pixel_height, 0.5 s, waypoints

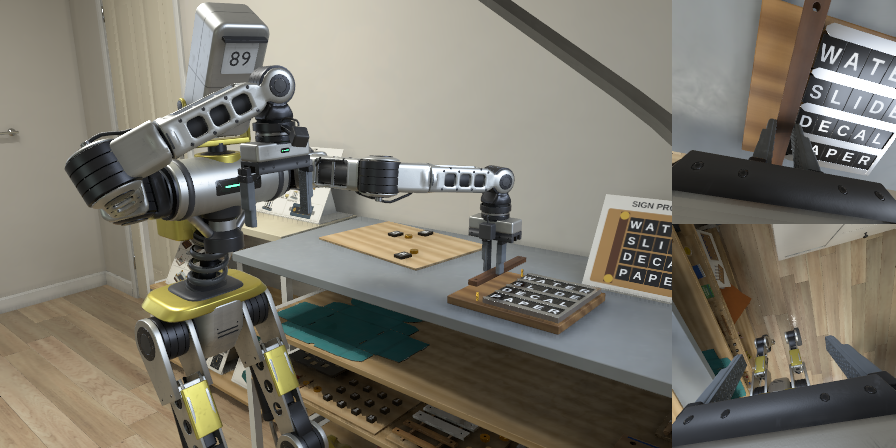R -103 212 947, 0 100 0, -70 0 -72, 110. L 354 439 1291, -1 100 0, 72 0 -70, 22. Base. Camera 519, -1 24 97, 100 4 0

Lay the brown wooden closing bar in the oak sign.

R278212307 L495270072500502499491 B500500500
